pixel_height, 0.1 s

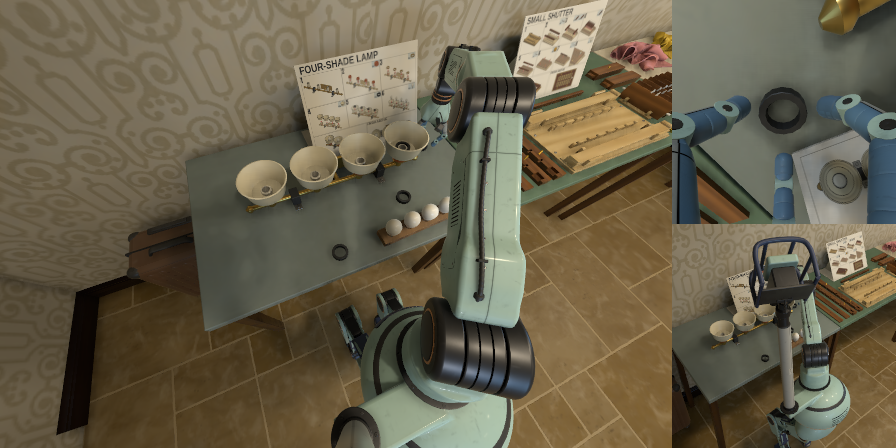R 326 584 673, -1 100 -1, -81 0 58, 63, tips 0 -40 147, 34 20 147, -35 20 146. Base. Head -22 62. Camera 625, 0 88 47, 100 0 0

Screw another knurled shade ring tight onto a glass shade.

R421141023500500500492t500505500i495497500m504498500 B500500500
